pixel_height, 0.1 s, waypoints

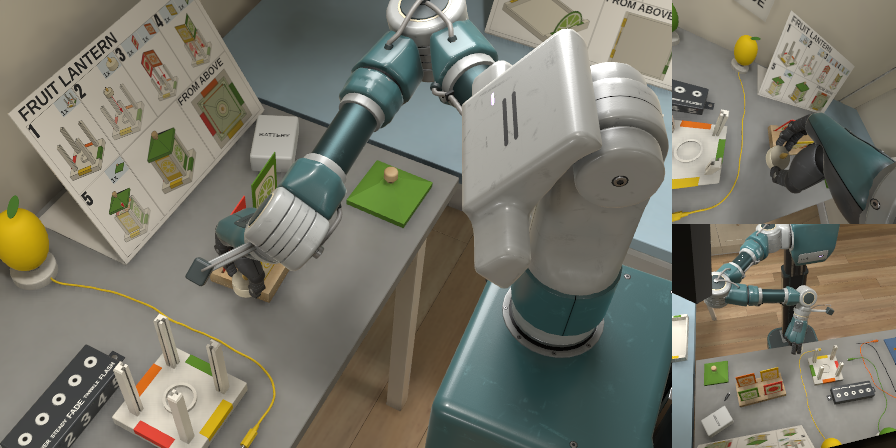R -124 906 680, 1 100 1, -53 0 85, 30, tips 15 23 124, 25 67 125, 7 68 125, -10 43 56, -22 41 51. Base. Camera 1092, 0 76 65, 100 0 0

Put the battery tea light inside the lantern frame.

R226289186499492500486t502520495i498489497m500491497r500500500l501498501 B500499500
